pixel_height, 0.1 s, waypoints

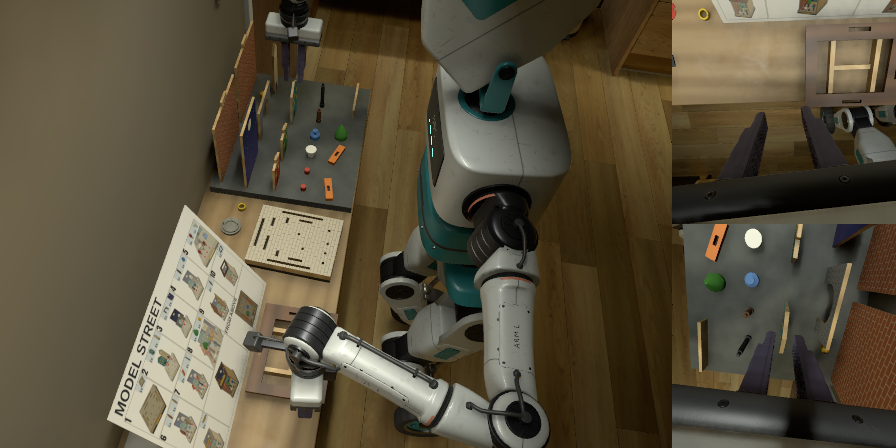R -44 1062 1202, 0 100 1, -99 0 14, 23. L 10 1050 366, 0 100 0, 3 0 100, 45. Base. Camera 1207, 5 82 57, 100 -6 0

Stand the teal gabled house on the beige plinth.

R293082119499501500500 L305396158500499500500 B500500500
